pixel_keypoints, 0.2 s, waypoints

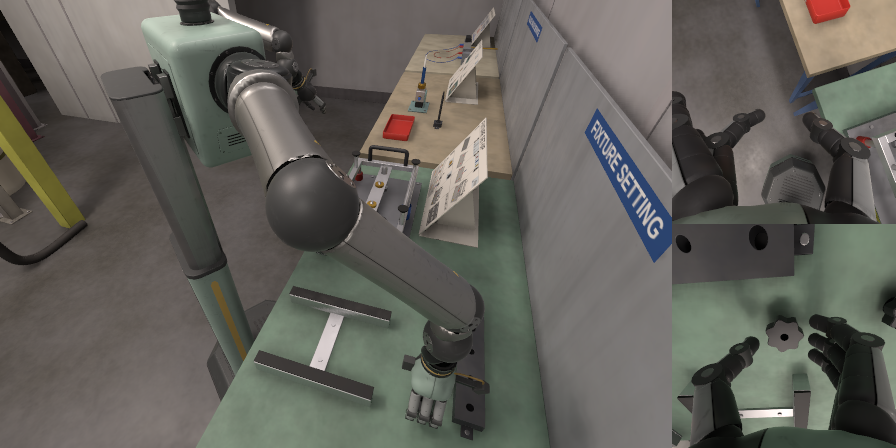R 183 360 685, 1 76 66, -30 63 -72, 57, tips 0 -39 145, 23 37 146, 0 36 146, -23 37 146. L -77 -478 1357, 41 32 86, 76 40 -51, 44, tips 0 31 145, 23 -102 129, 0 -30 147, -23 -100 132. Base. Camera 772, -2 -75 -66

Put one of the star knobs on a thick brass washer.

R595721516587738506583782522t500509500i500492500m500492500r500492500 L466298500t500500500i500500500m500500500r500496496 B500500500
